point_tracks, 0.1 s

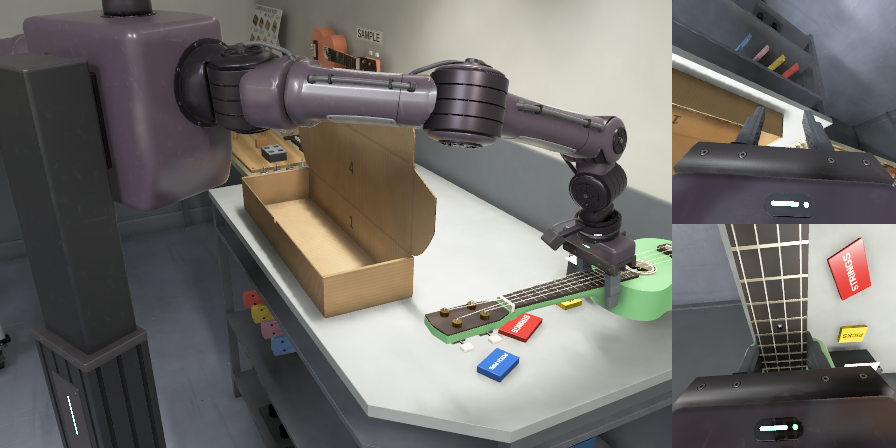R 447 118 1044, 21 86 47, -42 -36 83, 46. L -407 -119 1512, 31 65 70, -79 -24 56, 50. Base. Camera 683, -2 -91 -41
0: (596.9, 232.2, 0.988)
1: (612.4, 300.9, 1.017)
2: (582.6, 283.4, 1.072)
10: (144.9, 138.7, 1.428)
11: (161.4, 172.1, 1.532)
12: (179.5, 177.6, 1.492)
base: (0.000, 0.000, 0.000)

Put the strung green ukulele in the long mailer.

0: (593.0, 212.4, 0.968)
1: (606.8, 281.5, 1.002)
2: (581.1, 267.1, 1.048)
10: (145.1, 138.7, 1.429)
11: (161.6, 172.1, 1.532)
12: (179.6, 177.5, 1.493)
